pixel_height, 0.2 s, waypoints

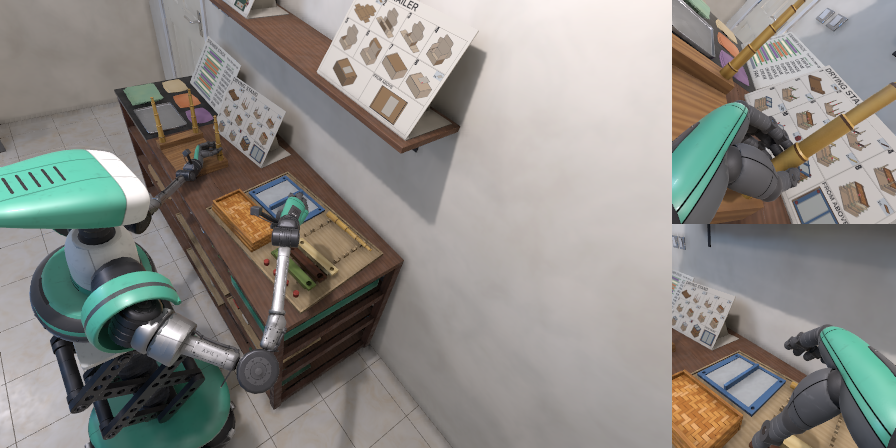R -64 851 847, -30 77 57, 45 -41 79, 96, tips 15 -12 123, 21 106 124, 4 106 125, -13 107 122, -28 104 102. L -418 1079 1451, 80 0 60, 60 3 -80, 19, tips 15 -30 124, 21 -64 126, 4 -64 126, -12 -64 121, -27 -59 109. Base. Camera 1191, 9 72 69, 99 -12 0

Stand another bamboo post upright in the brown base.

R282210341t500500500i500500500m500500500r500500500l500500500 L217147109500500500485t499484495i500509497m500504498r500502499l500500500 B500500500
